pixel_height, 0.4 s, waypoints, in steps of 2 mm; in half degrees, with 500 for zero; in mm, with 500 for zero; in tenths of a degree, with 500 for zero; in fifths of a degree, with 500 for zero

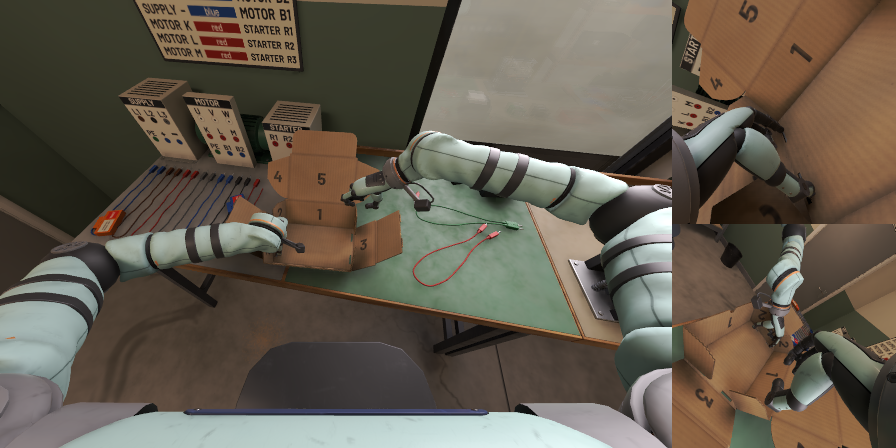R 56 415 358, -11 98 14, -99 -12 6, 13, tips 14 21 89, 15 57 90, 5 36 58. L -162 570 364, -14 99 1, -1 0 -100, 54, tips 12 7 102, 13 -83 105, 5 -37 63. Base. Head 0 50. Camera 1432, 0 80 59, 100 0 0

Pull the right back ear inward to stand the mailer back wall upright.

R354198497524494493501t500499501i500500502m500500505 L282240426498501500485t501499500i505509502 B500500500
